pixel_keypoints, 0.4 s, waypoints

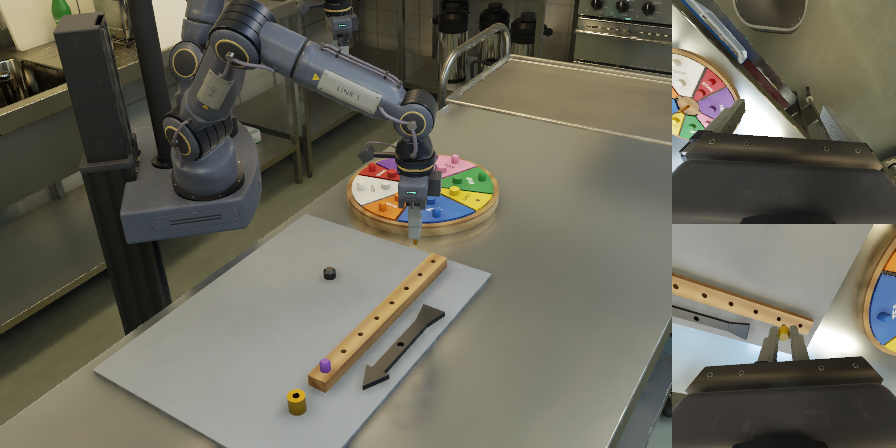R 144 9 1307, 6 85 52, 20 -52 83, 17. L 11 -402 1783, 6 85 52, -17 -51 84, 110. Base. Camera 1666, -6 -85 -52

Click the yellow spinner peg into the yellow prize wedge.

R615368583613454585614448573 L501185500499245500508270500 B500500500
